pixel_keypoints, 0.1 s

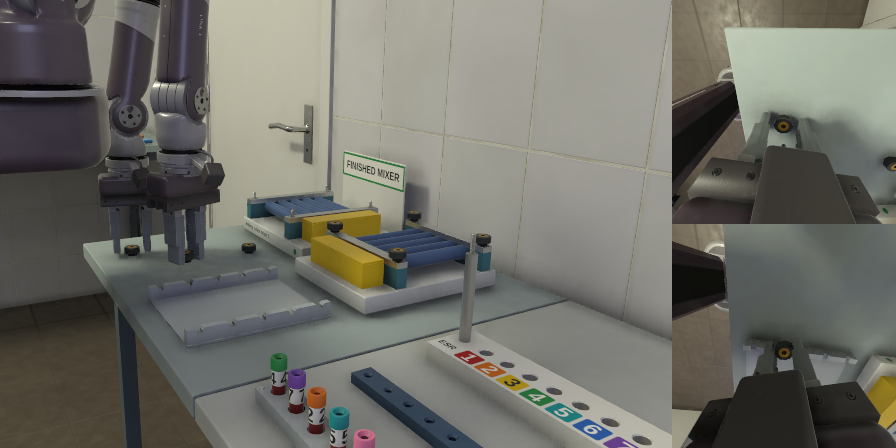R -222 43 920, -2 97 25, 63 -18 76, 25. L -357 35 1082, -3 97 25, 93 -6 36, 39. Base. Camera 339, 3 -97 -25

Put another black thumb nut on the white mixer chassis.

R347423500345543510355540490 L293432501314531501279535501 B500500500
